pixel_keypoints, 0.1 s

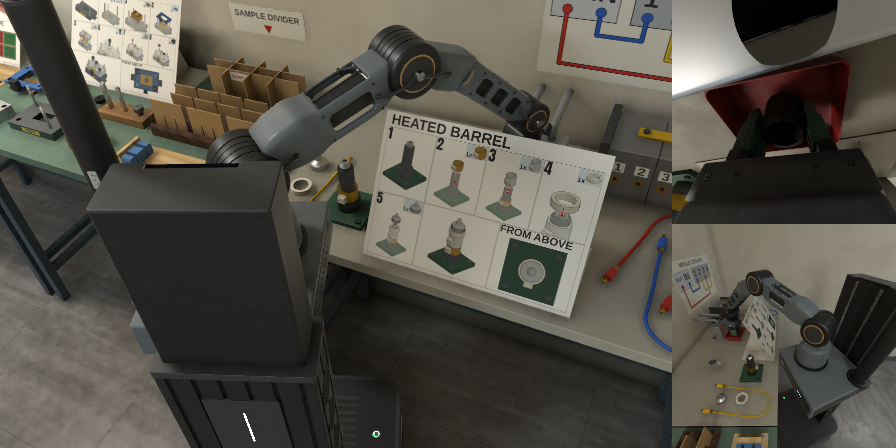R 391 -85 1365, 9 72 69, 83 33 -45, 46. Base. Camera 1769, -10 -72 -69

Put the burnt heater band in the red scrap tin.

R683377501660434503694451498 B500500500
